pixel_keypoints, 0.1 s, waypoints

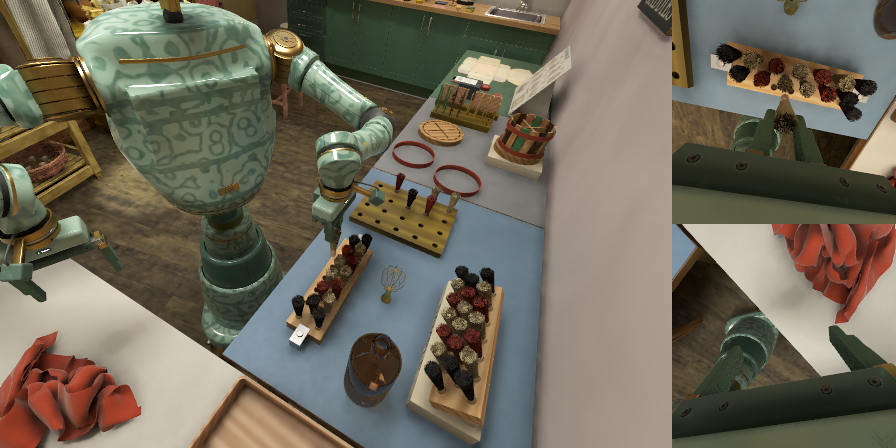R -477 102 560, -6 70 72, -82 38 -44, 110. L -7 19 696, -5 69 73, -48 62 -62, 24. Base. Camera 710, 6 -69 -72

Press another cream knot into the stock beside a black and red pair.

R203516499284557500201605500 L481472454479536468483527448 B500500500
